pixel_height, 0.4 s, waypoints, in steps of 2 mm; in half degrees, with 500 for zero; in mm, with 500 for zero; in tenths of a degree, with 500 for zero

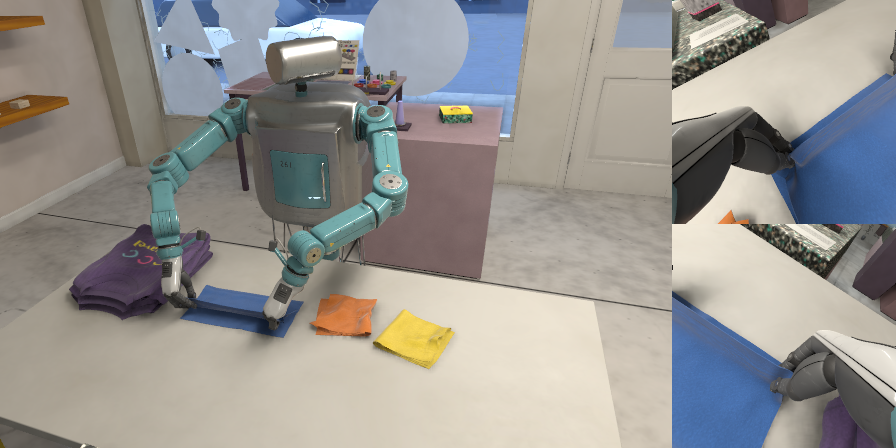R -416 789 1032, 31 93 18, -25 27 -93, 0, tips 16 41 125, 22 52 126, 5 45 124. L -189 788 952, -20 90 39, 40 -29 87, 0, tips 13 -44 124, 22 -49 125, 4 -49 127. Base. Camera 1618, -2 48 88, 100 4 0

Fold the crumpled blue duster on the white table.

R190302415499500501500t499497499i499504499m499511501 L272319416499500501500t503504500i499494501m501495498 B500501500
